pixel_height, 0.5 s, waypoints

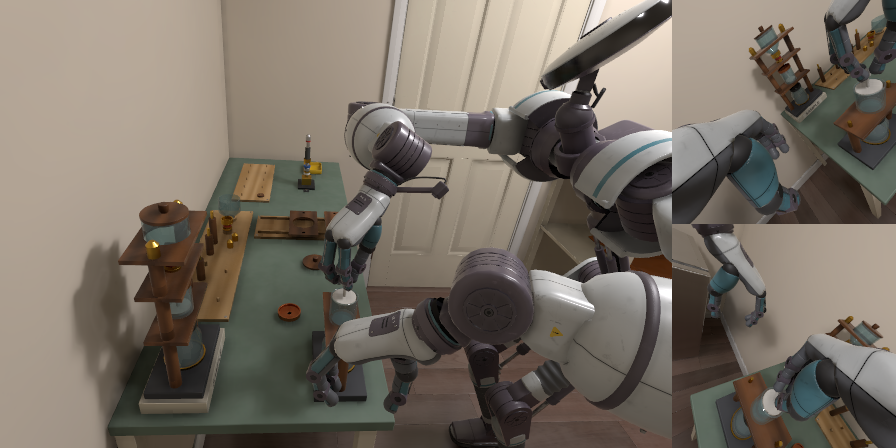R 56 450 611, -3 100 -1, -76 -3 -65, 1, tips 21 46 153, 34 67 155, 9 68 155. L 74 483 381, -1 100 -1, 98 0 -19, 62, tips 21 -17 153, 34 -99 155, 9 -99 155. Base. Camera 679, 4 49 87, 100 -8 0

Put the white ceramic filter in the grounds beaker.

R345287202501500499499t498507498i499498499m500496498 L361393196501500499501t500501500i500500500 B500500500
